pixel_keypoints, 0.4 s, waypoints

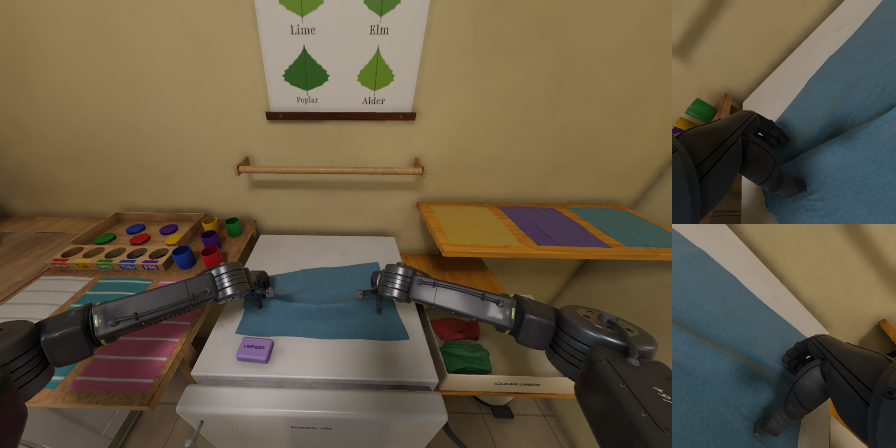R 118 209 655, 0 80 59, 0 -59 80, 77, tips 13 -10 103, 17 79 105, 3 79 105, -10 79 103, -23 79 90. L -212 208 653, 0 81 59, 0 59 -81, 53, tips 12 -6 105, 17 -70 106, 3 -74 105, -11 -76 102, -23 -77 91. Base. Head 0 34. Camera 664, 0 -83 -56

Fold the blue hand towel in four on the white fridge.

R544564504540612548538600464t502553494i500475498m500485499r500491500l500493501 L419564510425617523429595493t501485499i500502499m500503500r500503500l500502500 B500500500
